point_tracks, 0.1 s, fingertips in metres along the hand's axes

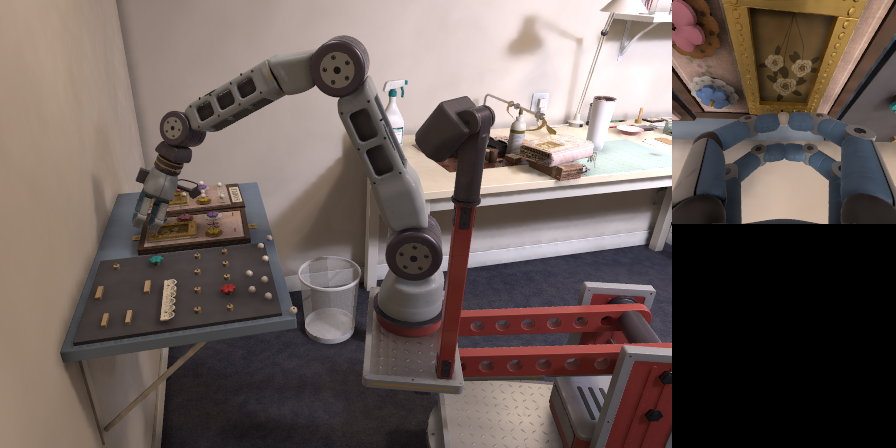R -449 7 1168, -45 86 24, 33 41 -85, 7, tips 18 -11 130, 18 12 131, -18 5 129, -18 -5 130. Base. Camera 1382, 0 -90 -44
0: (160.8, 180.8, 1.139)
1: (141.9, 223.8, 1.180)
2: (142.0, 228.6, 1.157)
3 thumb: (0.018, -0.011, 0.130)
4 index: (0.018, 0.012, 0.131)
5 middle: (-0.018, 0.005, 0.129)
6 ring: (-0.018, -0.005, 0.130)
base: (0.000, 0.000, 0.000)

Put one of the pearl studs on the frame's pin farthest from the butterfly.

0: (161.1, 182.5, 1.141)
1: (142.2, 226.0, 1.179)
2: (142.2, 229.6, 1.162)
3 thumb: (0.018, -0.002, 0.125)
4 index: (0.018, -0.004, 0.121)
5 middle: (-0.018, -0.008, 0.121)
6 ring: (-0.018, 0.008, 0.122)
